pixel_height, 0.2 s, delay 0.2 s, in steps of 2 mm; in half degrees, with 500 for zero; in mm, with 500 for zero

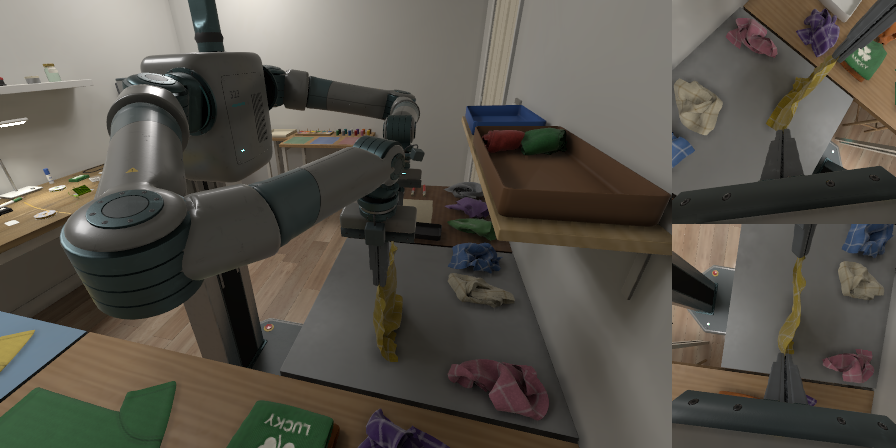R 68 402 527, 5 99 15, 96 0 -27, 2. L 125 409 725, -9 94 -33, -86 -24 -45, 1. Camera 1377, -2 46 89, 100 5 0

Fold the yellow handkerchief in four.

R360291466500500500498 L377244462500500500499
